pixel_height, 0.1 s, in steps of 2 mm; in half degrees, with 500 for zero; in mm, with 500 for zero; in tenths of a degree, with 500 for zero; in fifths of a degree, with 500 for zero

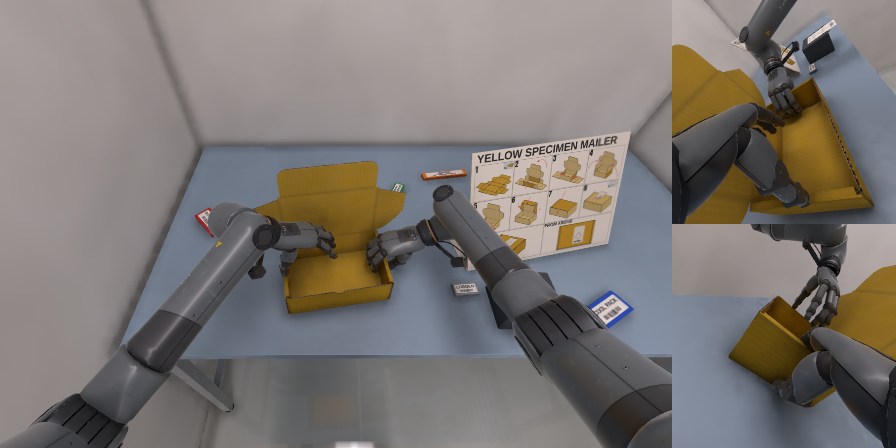R 112 693 445, -35 94 -2, -93 -35 -10, 8, tips 17 34 122, 25 59 124, 6 58 123, -14 60 121. L -63 616 411, 9 99 6, -90 11 -42, 96, tips 18 10 122, 29 -106 123, 6 -107 124, -18 -107 121. Base. Head 0 50. Camera 1494, 0 76 65, 100 0 0

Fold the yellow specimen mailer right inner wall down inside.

R379267399498500502492t500501500i500500500m500500500 L308263433500500497500t503497500i500500501m500500500r500500500 B500500500
